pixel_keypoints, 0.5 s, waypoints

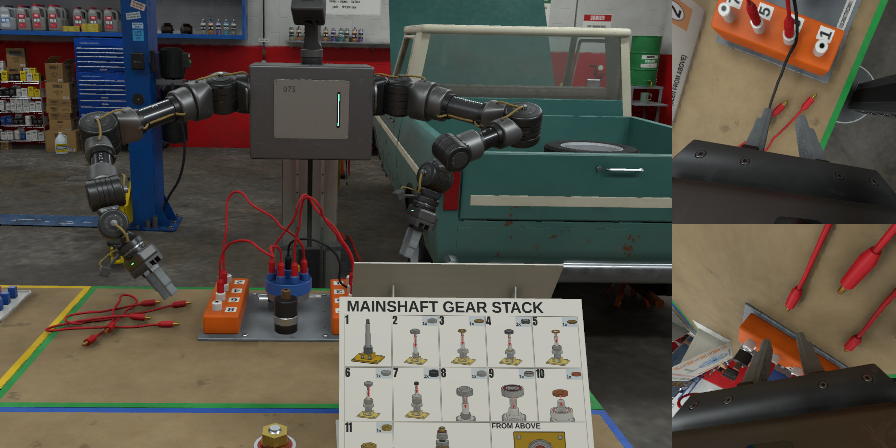R -410 166 1691, 60 79 14, -55 29 79, 34. L 186 73 1819, -35 93 8, -18 -15 97, 34. Base. Camera 697, 2 -96 -26

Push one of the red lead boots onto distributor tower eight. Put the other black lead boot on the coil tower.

R299553482328617489328607494 L583517479585578491588588491 B500500500
